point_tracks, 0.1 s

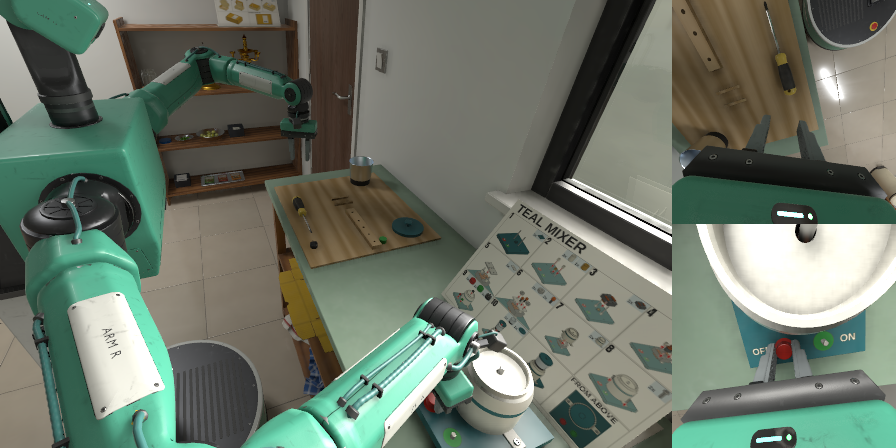R 180 315 607, 12 79 60, 36 53 -77, 22. L -121 -229 1131, -3 82 57, -99 -10 10, 40. Base. Camera 647, 3 -82 -57
0: (438.8, 361.1, 0.534)
1: (427.4, 386.1, 0.623)
2: (441.1, 407.9, 0.591)
10: (297.9, 120.1, 1.062)
11: (290.4, 154.6, 1.134)
12: (307.8, 156.1, 1.128)
base: (0.000, 0.000, 0.000)

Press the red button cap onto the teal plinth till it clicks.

0: (437.7, 363.1, 0.538)
1: (427.8, 389.6, 0.624)
2: (438.8, 407.2, 0.597)
10: (297.9, 120.1, 1.062)
11: (290.5, 154.7, 1.134)
12: (307.8, 156.1, 1.128)
